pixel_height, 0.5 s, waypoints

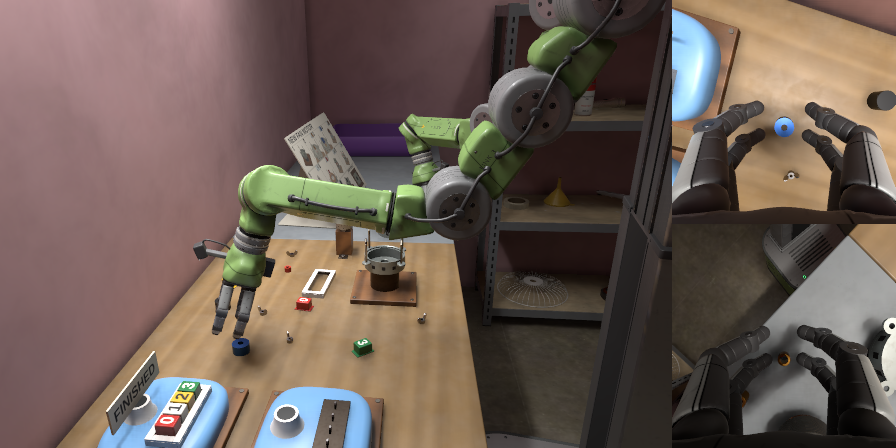R 279 538 1408, 23 92 -32, -80 0 -60, 30, tips 18 -23 147, 18 23 147, -18 23 147, -18 -23 147. L -210 493 784, -34 94 -4, -12 0 99, 45, tips 18 31 147, 18 -30 147, -18 -30 147, -18 31 147. Base. Camera 563, -1 37 93, 100 4 0

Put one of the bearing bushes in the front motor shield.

R436212024501499499482t500510500i500491500m500491500r500509500 L228319071500500500501t500500500i500500500m500500500r500500500 B500500500
